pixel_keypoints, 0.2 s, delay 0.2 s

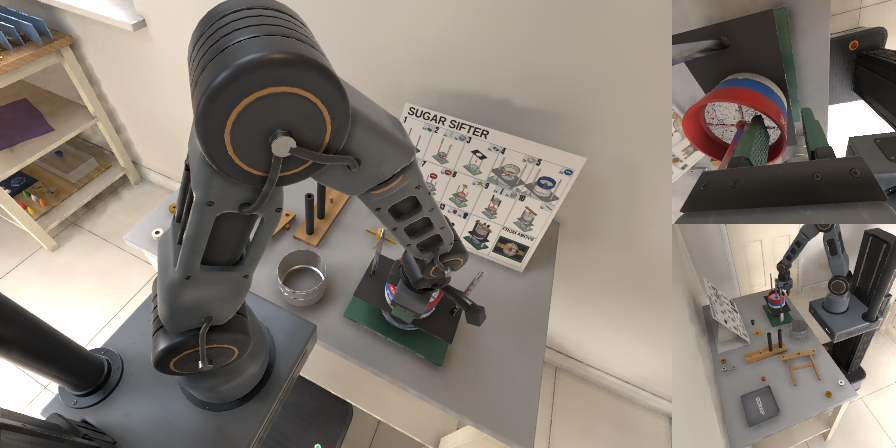R 134 144 643, -4 60 80, -47 69 -54, 42. Base. Camera 741, 5 -62 -78

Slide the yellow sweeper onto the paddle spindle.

R587556431576587443565631439 B500500500
